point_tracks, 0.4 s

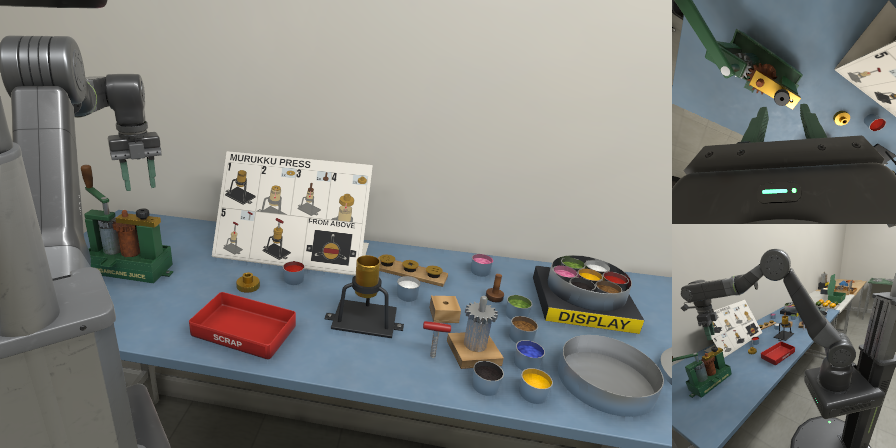R -480 -99 1235, -4 90 43, 90 -16 41, 46. Base. Camera 1533, 3 -90 -43
0: (132.5, 135.0, 1.182)
1: (124.9, 184.5, 1.221)
2: (153.3, 181.0, 1.248)
base: (0.000, 0.000, 0.000)

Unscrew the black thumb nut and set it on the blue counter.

0: (132.3, 138.5, 1.184)
1: (124.7, 187.8, 1.222)
2: (153.1, 184.3, 1.249)
